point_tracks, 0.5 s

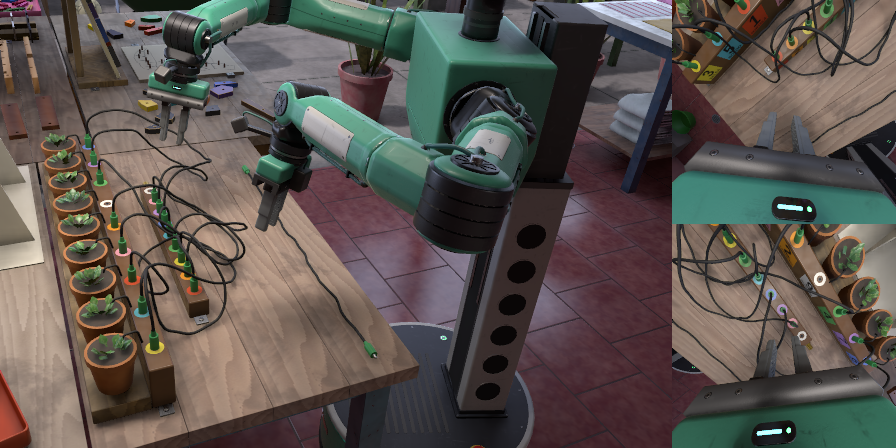R -333 -178 1360, -24 89 40, -97 -22 -9, 23. L -117 -6 1140, -31 86 41, 38 -28 88, 23. Camera 803, 8 -84 -54
0: (179.5, 77.5, 1.312)
1: (181.5, 137.5, 1.362)
2: (160.5, 132.6, 1.358)
10: (286.1, 155.9, 1.092)
11: (272.0, 215.9, 1.159)
12: (260.2, 222.8, 1.122)

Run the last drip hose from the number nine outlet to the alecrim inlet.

0: (211.1, 81.5, 1.369)
1: (214.1, 130.3, 1.453)
2: (194.1, 127.4, 1.443)
10: (314.9, 172.4, 1.080)
11: (319.0, 240.3, 1.130)
12: (303.2, 246.0, 1.097)
